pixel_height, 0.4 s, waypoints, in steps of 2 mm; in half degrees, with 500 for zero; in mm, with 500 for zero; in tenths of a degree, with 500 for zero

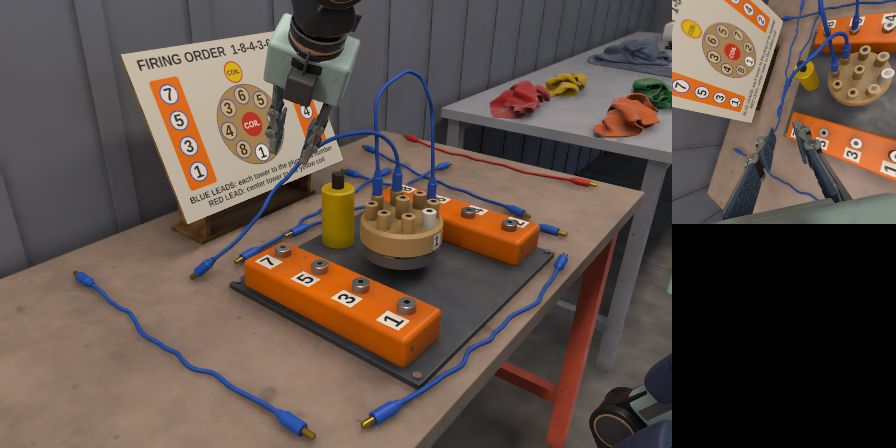R -62 249 747, -22 83 51, 94 32 -11, 32. Base. Camera 1311, 0 45 89, 100 0 0

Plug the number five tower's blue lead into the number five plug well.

R236195491484540523500 B500500500
